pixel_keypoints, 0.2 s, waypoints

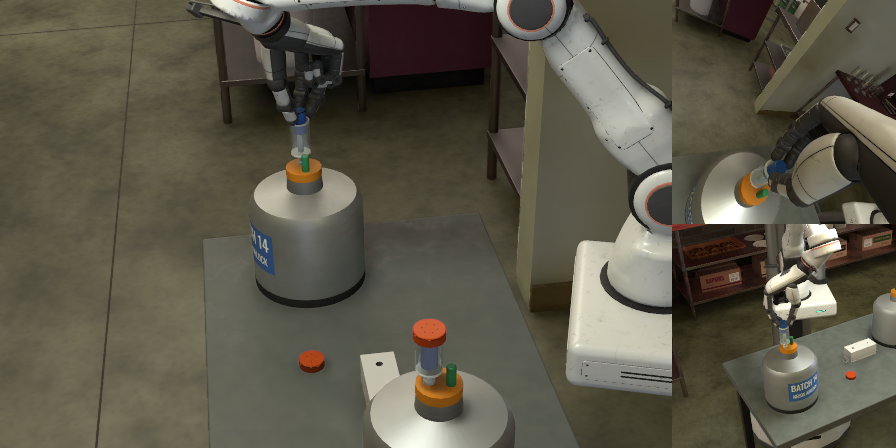R -62 -192 1860, 6 84 54, 55 -48 68, 14, tips 21 47 177, 33 83 178, 9 82 178, -14 59 84, -31 58 76. Base. Camera 1946, -4 -84 -54

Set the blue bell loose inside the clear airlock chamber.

R456227500458330503466322497t500501500i500499500m500499500r499500500l501500500
